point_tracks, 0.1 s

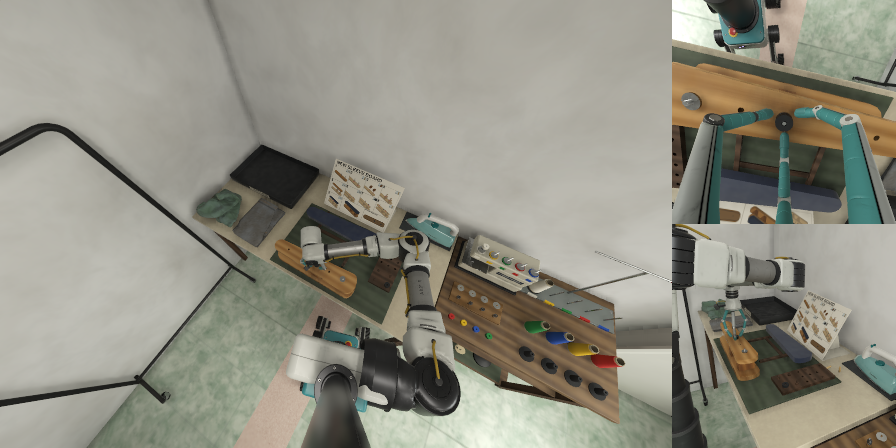R -96 197 1103, 0 50 87, -68 -64 36, 39, tips 0 -26 200, 23 12 199, -22 14 200. Base. Camera 1991, 0 -49 -87
0: (313.5, 253.8, 0.999)
1: (319.4, 267.2, 1.092)
2: (311.6, 258.8, 1.113)
3: (0.000, -0.026, 0.200)
4: (0.023, 0.012, 0.199)
5: (-0.022, 0.014, 0.200)
base: (0.000, 0.000, 0.000)

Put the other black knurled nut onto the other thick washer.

0: (317.7, 252.6, 0.974)
1: (323.9, 266.1, 1.068)
2: (314.8, 258.2, 1.088)
3: (0.000, -0.027, 0.200)
4: (0.023, 0.013, 0.200)
